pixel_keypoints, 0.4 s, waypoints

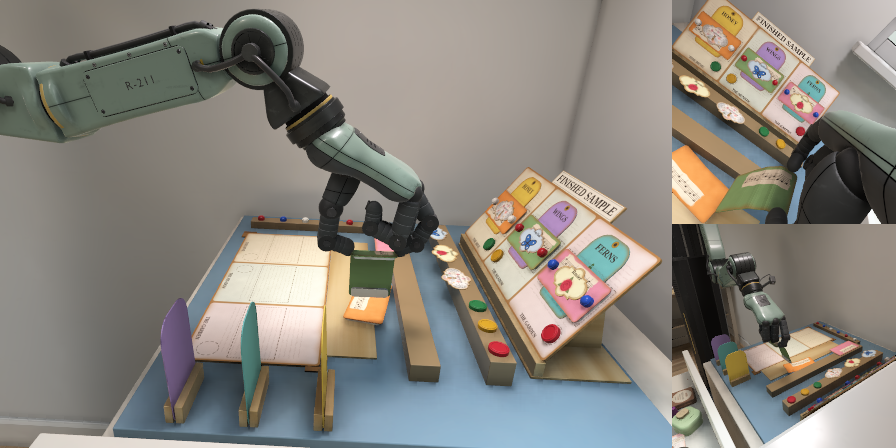R 45 39 544, -3 93 37, 100 4 -2, 29, tips 22 23 131, 22 89 131, 8 53 78, -13 51 69. Camera 378, 4 -93 -37

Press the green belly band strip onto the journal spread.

R477371702458491687489494688t500502499i500497499m500500500r500500500
